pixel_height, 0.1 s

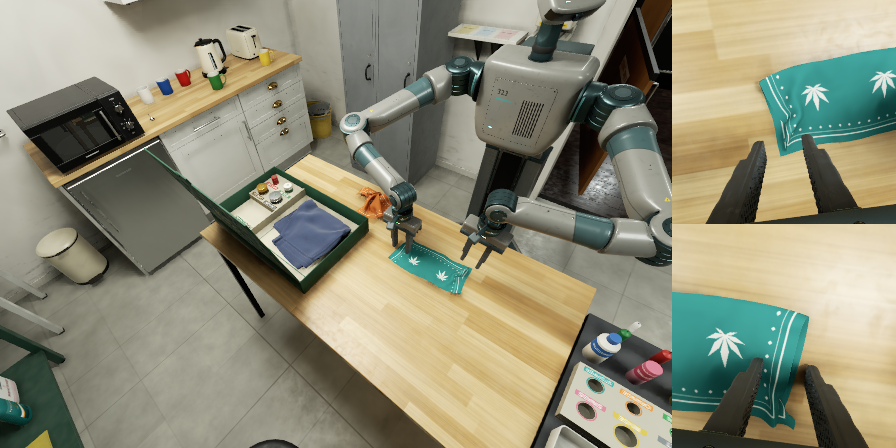R 145 960 734, 3 100 -2, -75 4 67, 47. L 344 872 593, -7 100 5, -75 -9 66, 40. Base. Camera 978, -8 74 67, 99 11 0

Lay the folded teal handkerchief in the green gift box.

R401246012500500500500 L470259106 B500500500
